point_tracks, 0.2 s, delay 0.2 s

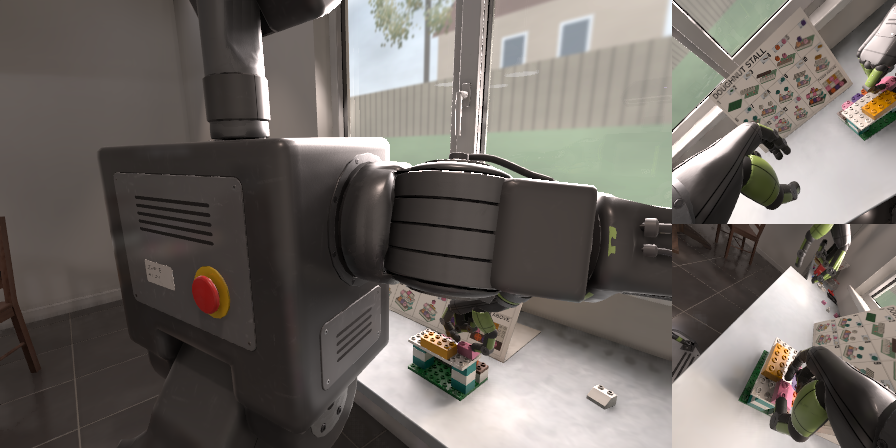R 249 236 662, 3 97 22, -55 -17 82, 15, tips 17 27 106, 18 68 108, 6 45 63, -10 43 56, -22 42 51. L 37 110 802, 3 97 22, -81 15 -56, 40, tips 15 -19 125, 24 -74 126, 6 -74 125, -10 -40 66, -21 -39 59. Base. Camera 1234, -3 -97 -22
0: (469.1, 287.9, 0.636)
1: (473.6, 350.9, 0.648)
2: (457.9, 342.6, 0.676)
3: (0.017, 0.027, 0.106)
4: (0.018, 0.068, 0.108)
5: (0.006, 0.045, 0.063)
6: (-0.010, 0.043, 0.056)
7: (-0.022, 0.042, 0.051)
10: (350.1, 219.8, 0.775)
11: (340.6, 273.6, 0.785)
12: (361.2, 267.7, 0.819)
13: (0.015, -0.019, 0.125)
14: (0.024, -0.074, 0.126)
15: (0.006, -0.074, 0.125)
16: (-0.010, -0.040, 0.066)
17: (-0.021, -0.039, 0.059)
base: (0.000, 0.000, 0.000)

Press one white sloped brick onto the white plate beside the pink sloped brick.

0: (469.6, 283.9, 0.634)
1: (474.8, 347.0, 0.647)
2: (457.9, 338.8, 0.675)
3: (0.017, 0.025, 0.106)
4: (0.017, 0.068, 0.108)
5: (0.006, 0.043, 0.070)
6: (-0.010, 0.041, 0.063)
7: (-0.021, 0.039, 0.055)
10: (350.0, 219.8, 0.775)
11: (340.6, 273.6, 0.785)
12: (361.1, 267.6, 0.819)
